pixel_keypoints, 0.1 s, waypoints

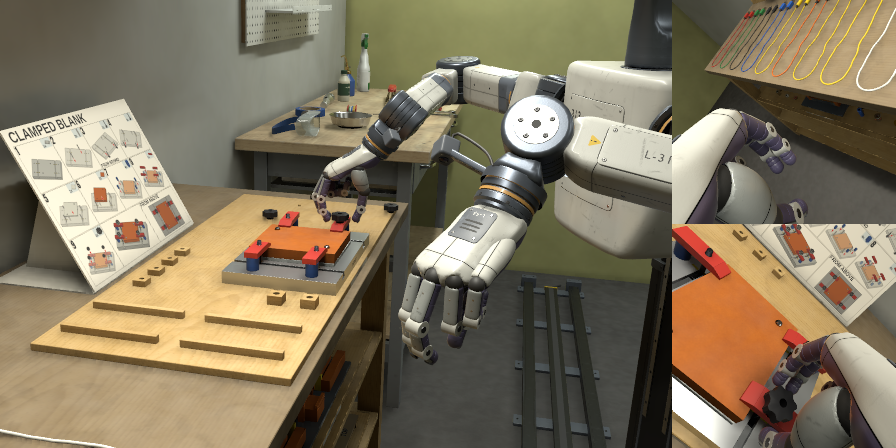R 10 -18 1492, -5 96 29, -100 -7 6, 40, tips 15 19 124, 24 74 125, 6 74 125, -10 40 64, -21 39 58. L 103 115 768, -7 96 28, 73 -14 67, 32, tips 15 -23 124, 23 -70 126, 6 -70 125, -10 -40 66, -22 -39 59. Base. Camera 494, 3 -96 -29

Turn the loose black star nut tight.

R508392502516482510492486490t500501500i500500500m500500500r500500503l500500502 L614499501618664498586682502t500500500i500500499m500500500r500500500l500500499 B500500500
